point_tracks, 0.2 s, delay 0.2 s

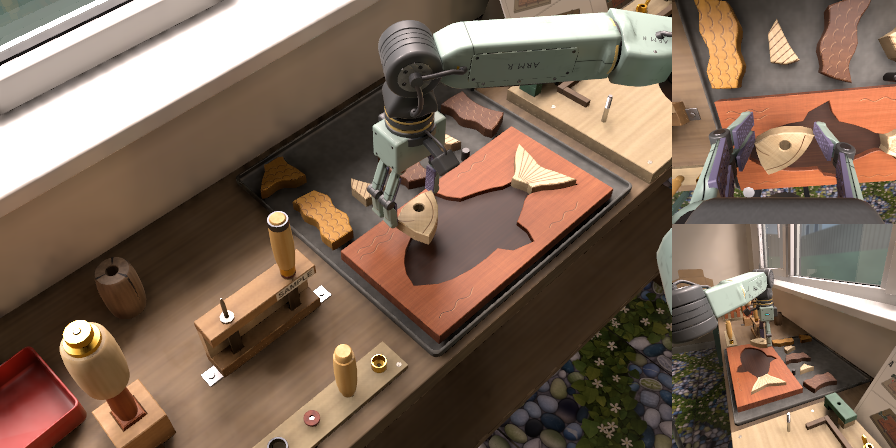R 105 -38 1061, 7 64 76, 81 -49 33, 75. Base. Camera 876, -7 -64 -76
0: (408.4, 135.4, 0.969)
1: (382.2, 212.2, 1.045)
2: (433.1, 181.0, 1.077)
base: (0.000, 0.000, 0.000)

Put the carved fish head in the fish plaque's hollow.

0: (404.6, 165.9, 0.940)
1: (395.1, 250.1, 1.005)
2: (413.6, 203.4, 1.057)
